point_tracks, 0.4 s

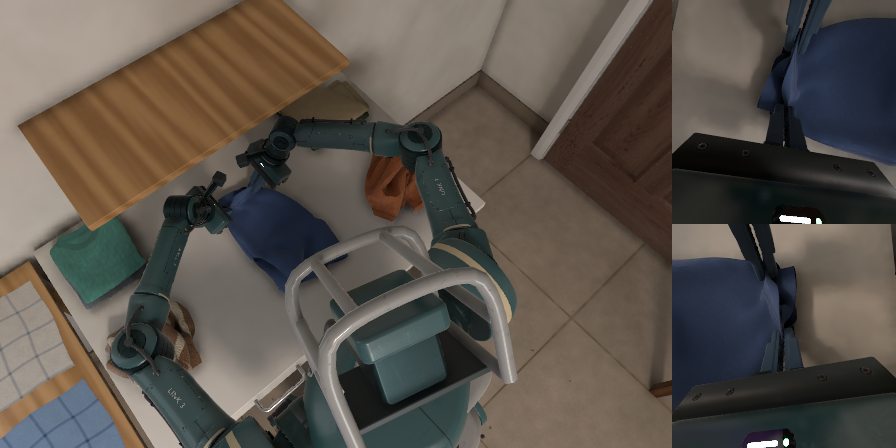R -206 -97 1243, -45 50 74, -66 -75 11, 4. L -274 -35 1218, 21 -3 98, 66 74 -12, 4. Base. Camera 1891, 1 -43 -90
0: (270.3, 156.4, 1.155)
1: (256.7, 188.4, 1.242)
2: (250.5, 181.2, 1.245)
10: (201.7, 209.0, 1.101)
11: (227.7, 212.4, 1.217)
12: (221.6, 205.3, 1.220)
base: (0.000, 0.000, 0.000)

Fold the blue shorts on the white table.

0: (267.7, 154.4, 1.157)
1: (259.7, 192.6, 1.242)
2: (243.5, 174.0, 1.250)
10: (199.4, 206.3, 1.104)
11: (231.0, 216.2, 1.217)
12: (214.7, 197.4, 1.225)
